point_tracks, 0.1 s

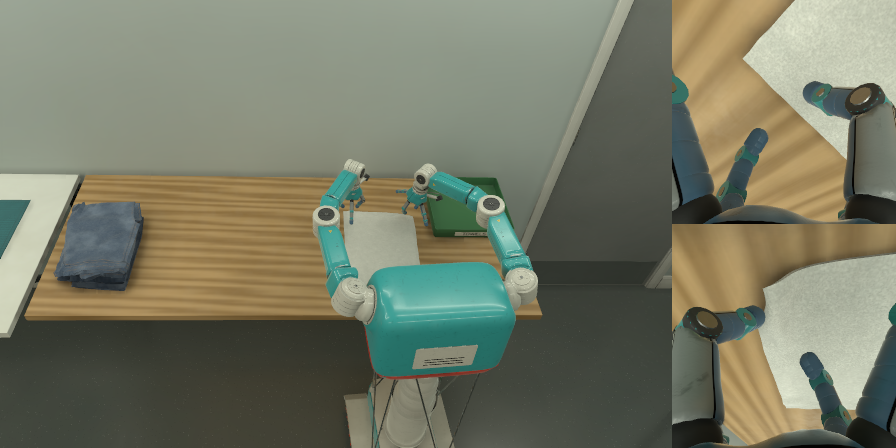R 308 -60 2278, -16 59 79, -82 37 -44, 42, tips 0 -27 123, 96 0 108, 0 28 123, -96 0 109. L 58 -75 2262, -5 61 79, 100 1 5, 42, tips 0 28 123, 95 0 110, 0 -28 123, -96 0 108. Base. Camera 1643, 4 -70 -71
0: (418.0, 189.7, 2.183)
1: (415.5, 205.8, 2.291)
2: (404.1, 211.1, 2.264)
3: (0.000, -0.027, 0.123)
4: (0.096, 0.000, 0.108)
5: (0.000, 0.028, 0.123)
6: (-0.096, 0.000, 0.109)
10: (351.2, 185.3, 2.167)
11: (356.7, 204.7, 2.264)
12: (341.6, 204.6, 2.261)
13: (0.000, 0.028, 0.123)
14: (0.095, 0.000, 0.110)
15: (0.000, -0.028, 0.123)
16: (-0.096, 0.000, 0.108)
base: (0.000, 0.000, 0.000)

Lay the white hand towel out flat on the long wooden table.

0: (420.2, 191.3, 2.187)
1: (416.5, 207.7, 2.294)
2: (404.3, 211.2, 2.269)
3: (0.000, -0.028, 0.123)
4: (0.096, 0.000, 0.109)
5: (0.000, 0.027, 0.123)
10: (351.3, 185.3, 2.167)
11: (356.7, 204.7, 2.264)
12: (341.6, 204.5, 2.261)
14: (0.096, 0.000, 0.108)
16: (-0.096, 0.000, 0.109)
